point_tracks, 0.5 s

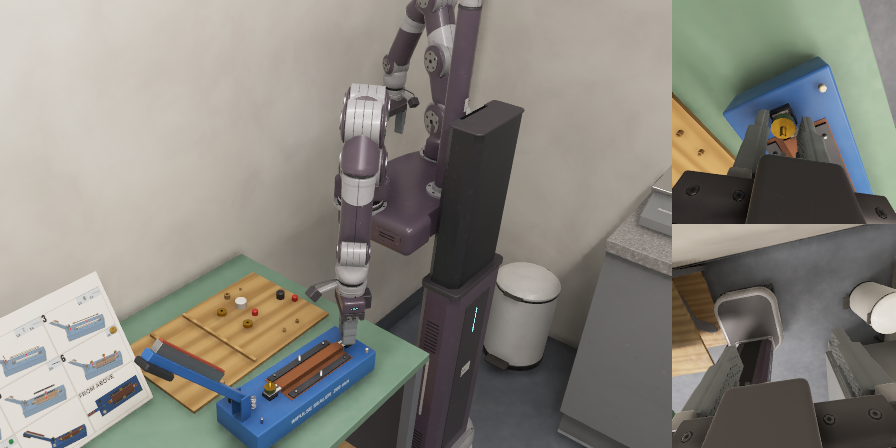R 165 -278 2179, -5 86 51, 63 -37 68, 94. L 25 248 1602, -5 85 52, 18 52 -84, 31. Base. Camera 1127, 5 -86 -51
0: (391.8, 96.1, 2.117)
1: (377.5, 138.3, 2.140)
2: (398.9, 127.7, 2.218)
10: (349.4, 289.7, 1.540)
11: (348.4, 339.7, 1.580)
12: (343.9, 325.1, 1.623)
base: (0.000, 0.000, 0.000)

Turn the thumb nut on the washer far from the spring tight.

0: (391.8, 96.1, 2.117)
1: (377.4, 138.3, 2.140)
2: (398.9, 127.8, 2.218)
10: (349.6, 289.6, 1.539)
11: (353.2, 335.6, 1.592)
12: (339.8, 328.6, 1.610)
